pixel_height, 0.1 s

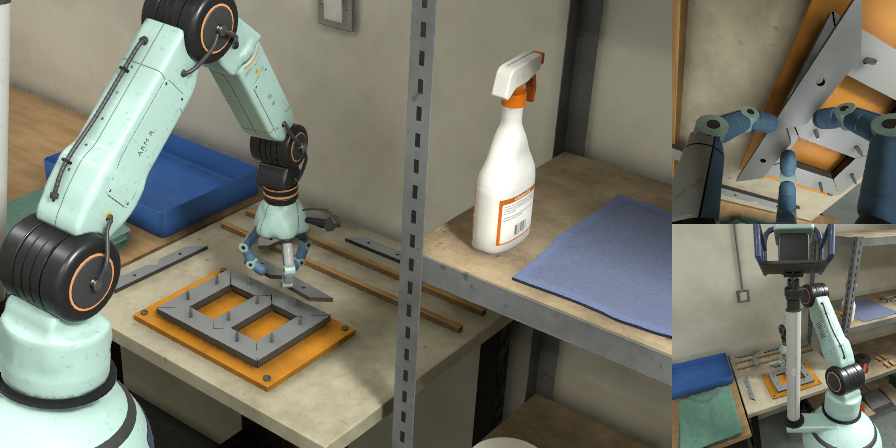R -79 987 1674, 2 100 2, -72 2 -70, 43, tips 0 -16 137, 29 22 135, -29 22 135. Base. Camera 1059, 1 47 88, 100 -1 0

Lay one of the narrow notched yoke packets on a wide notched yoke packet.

R274274071500491500485t500512493i500492499m500493499 B500500500
